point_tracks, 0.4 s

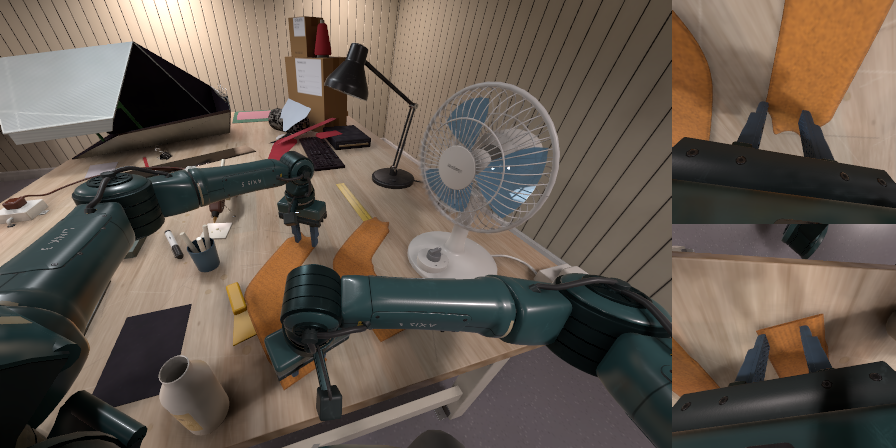R -48 227 414, -11 70 71, -85 31 -43, 40. L -80 42 666, 3 78 62, -93 -21 31, 40. Base. Head 20 36. Camera 1207, 0 -81 -59
0: (308.8, 330.8, 0.329)
1: (321.8, 349.3, 0.427)
2: (289.8, 368.8, 0.401)
10: (300.1, 201.2, 0.591)
11: (295.5, 236.0, 0.675)
12: (315.3, 241.1, 0.656)
base: (0.000, 0.000, 0.000)
head: (0.350, 0.627)

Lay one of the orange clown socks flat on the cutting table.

0: (308.6, 335.0, 0.337)
1: (321.4, 352.2, 0.435)
2: (290.1, 371.5, 0.409)
10: (300.6, 206.6, 0.600)
11: (296.0, 240.3, 0.684)
12: (315.5, 245.4, 0.666)
